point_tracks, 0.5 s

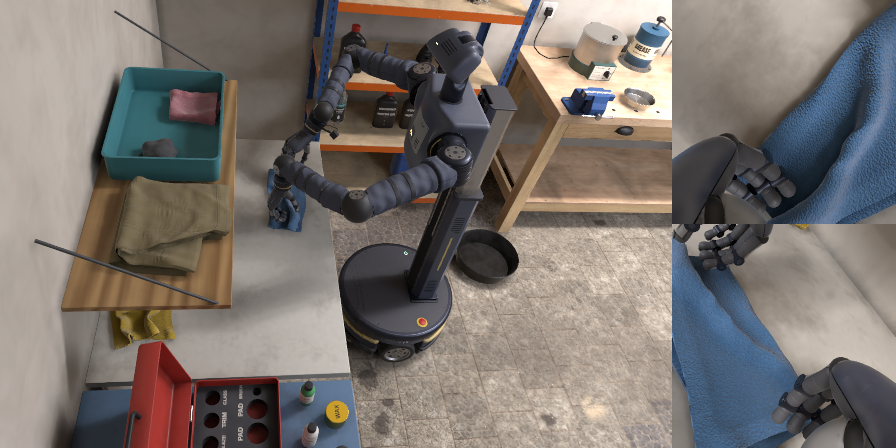R -146 -227 2013, -13 67 73, -80 37 -48, 29, tips 15 25 124, 21 69 126, 4 69 125, -13 70 121, -27 72 109. L -160 -44 1855, 47 61 63, 88 -29 -38, 35, tips 15 -22 125, 21 -72 125, 4 -72 125, -13 -72 122, -28 -73 109. Base. Camera 2204, 13 -67 -73
0: (298.8, 137.8, 1.925)
1: (301.6, 160.8, 2.025)
2: (290.7, 164.9, 2.001)
3: (0.015, 0.025, 0.124)
4: (0.021, 0.069, 0.126)
5: (0.004, 0.069, 0.125)
6: (-0.013, 0.070, 0.121)
7: (-0.027, 0.072, 0.109)
10: (270.0, 187.6, 1.779)
11: (295.7, 207.9, 1.844)
12: (282.3, 212.6, 1.865)
13: (0.015, -0.022, 0.125)
14: (0.021, -0.072, 0.125)
15: (0.004, -0.072, 0.125)
16: (-0.013, -0.072, 0.122)
17: (-0.028, -0.073, 0.109)
base: (0.000, 0.000, 0.000)

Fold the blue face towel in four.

0: (298.7, 137.8, 1.925)
1: (301.6, 160.8, 2.025)
2: (290.6, 164.9, 2.001)
3: (0.015, 0.025, 0.125)
4: (0.021, 0.069, 0.125)
5: (0.004, 0.070, 0.125)
10: (273.1, 185.1, 1.768)
11: (296.2, 206.9, 1.839)
12: (282.1, 210.7, 1.856)
14: (0.021, -0.071, 0.126)
15: (0.004, -0.071, 0.125)
17: (-0.028, -0.074, 0.109)
